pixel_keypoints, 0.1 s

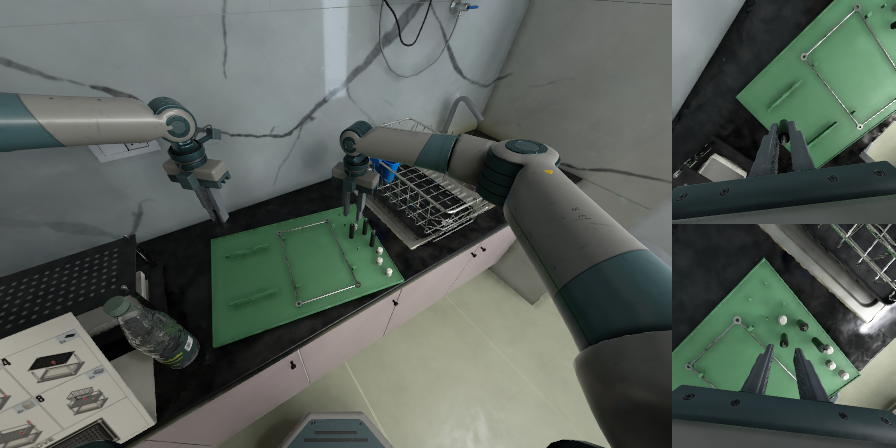R 54 -33 790, 0 69 72, 87 35 -35, 34. L -316 -23 657, 1 69 73, 97 16 -16, 16. Base. Head 0 46. Camera 1524, 0 -69 -72

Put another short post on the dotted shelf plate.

R517439500508479500523488500 L333425469359483476352480470 B500500500 E499500
